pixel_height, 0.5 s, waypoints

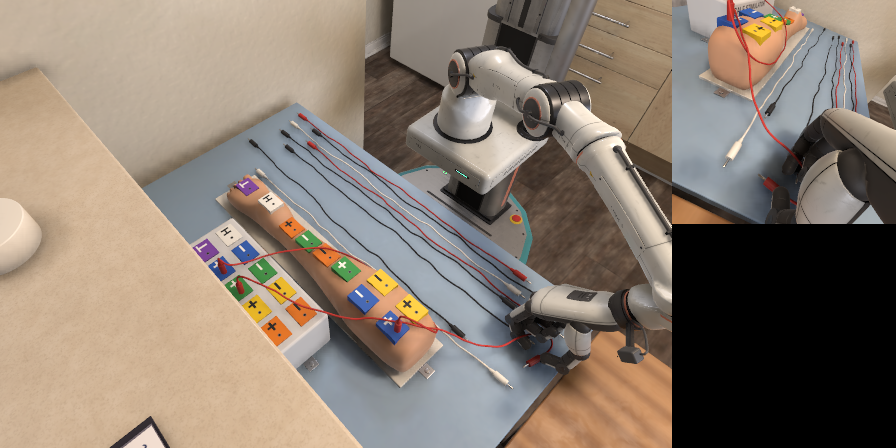R 354 852 340, -13 96 -25, -66 10 75, 8, tips 25 45 154, 25 88 157, 9 62 105, -14 57 94, -31 55 85. Base. Camera 860, -3 79 62, 100 3 0

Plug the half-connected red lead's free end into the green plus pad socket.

R532355000500500500499t500500500i500498500m500500500r500500500l500500500 B500500500
